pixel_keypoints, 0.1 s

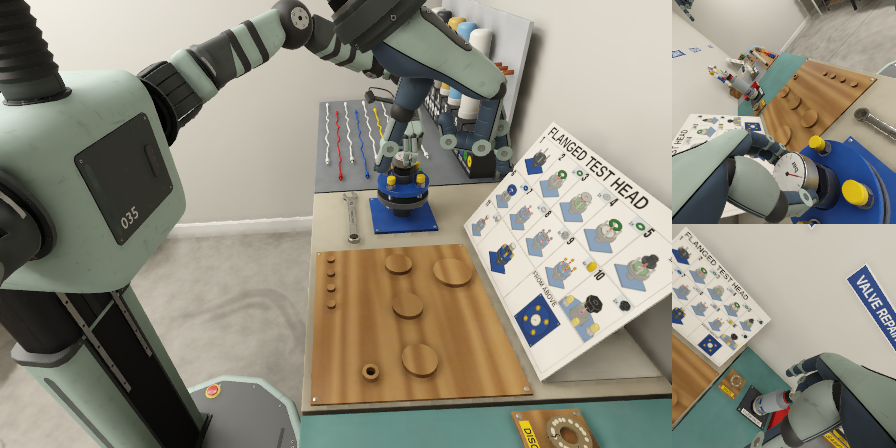R 89 -51 307, 5 81 59, 99 3 -13, 61, tips 13 -11 103, 13 89 104, 5 37 62, -9 34 56. L 167 -161 896, 5 81 59, -11 -58 81, 41, tips 19 -13 105, 19 -68 106, 4 -66 105, -8 -36 47. Base. Camera 573, -6 -80 -59

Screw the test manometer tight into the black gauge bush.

R627155501559407500653407502t500500500i500499501m500500500r500500500 L570326501563394494571406507t500497499i501502499m501502499r500500500 B500500500
